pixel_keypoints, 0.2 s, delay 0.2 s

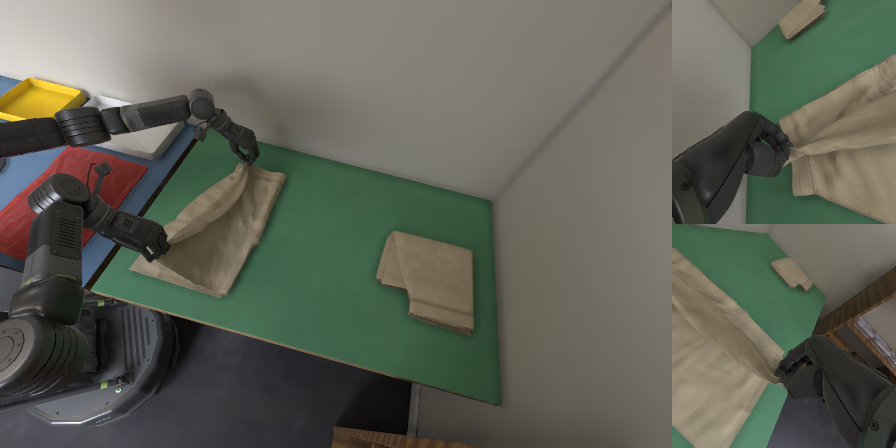R -446 54 769, -11 53 84, 99 14 4, 0, tips 15 54 118, 22 54 125, 3 57 125, -12 50 122, -27 52 110. L -306 -215 1053, -12 53 84, -99 -13 -6, 0, tips 16 -51 119, 22 -59 126, 4 -56 125, -12 -50 122, -27 -52 109. Base. Camera 885, 11 -53 -84

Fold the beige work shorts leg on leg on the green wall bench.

R300492499t506523485i498478489m502488495r500500500l500500500 L406364499408404500414405500t504473482i497527487m501513494r500500500l500500500 B498501499
